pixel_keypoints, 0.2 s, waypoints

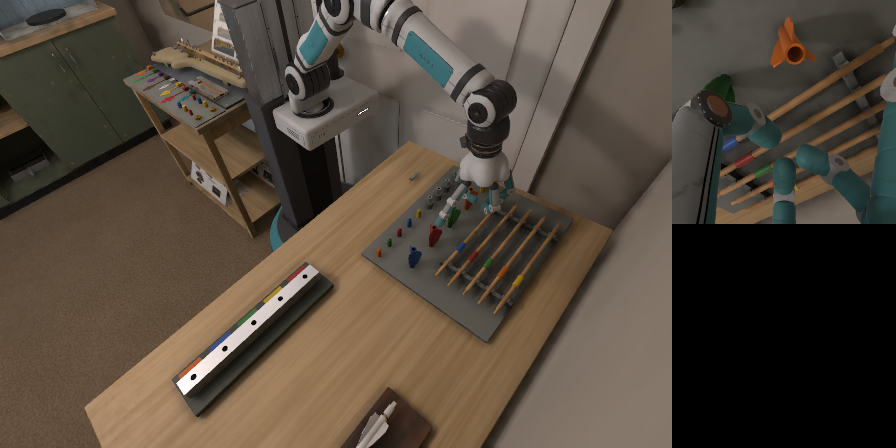R 343 -46 808, 22 71 67, 68 38 -62, 18, tips 0 -17 132, 108 -35 133, 11 14 133, -10 14 132, -113 -37 129. Base. Camera 718, -11 -64 -76

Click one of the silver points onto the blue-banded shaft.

R650424513640481507652489512t500500500i504498496m500500500r500500500l500500501 B500500500
